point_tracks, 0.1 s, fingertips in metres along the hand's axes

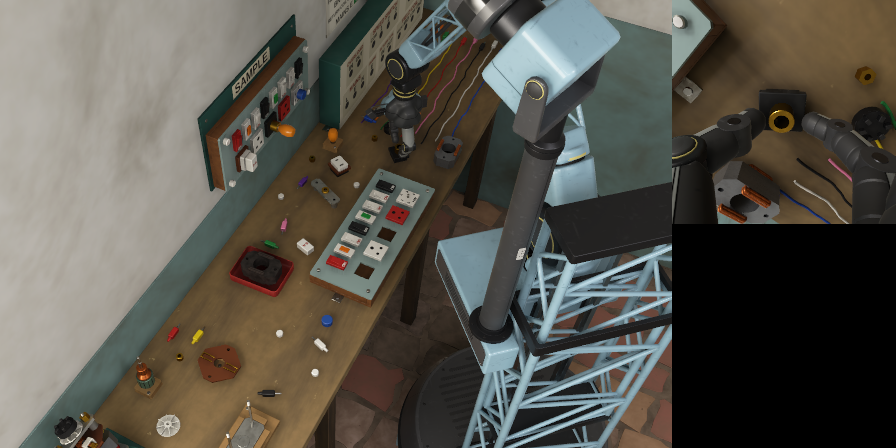R 172 -219 2124, -1 64 77, -30 -74 61, 34, tips 0 -29 175, 30 123 159, 0 27 178, -30 125 157. Camera 2347, 1 -64 -77
0: (401.6, 109.3, 2.032)
1: (401.8, 149.1, 2.108)
2: (394.9, 135.9, 2.140)
3 thumb: (0.000, -0.029, 0.175)
4 index: (0.030, 0.123, 0.159)
5 middle: (0.000, 0.027, 0.178)
6 ring: (-0.030, 0.125, 0.157)

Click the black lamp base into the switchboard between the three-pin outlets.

0: (401.5, 109.9, 2.033)
1: (401.7, 149.7, 2.109)
2: (394.8, 136.4, 2.142)
4 index: (0.030, 0.126, 0.156)
5 middle: (0.000, 0.028, 0.178)
6 ring: (-0.030, 0.126, 0.156)
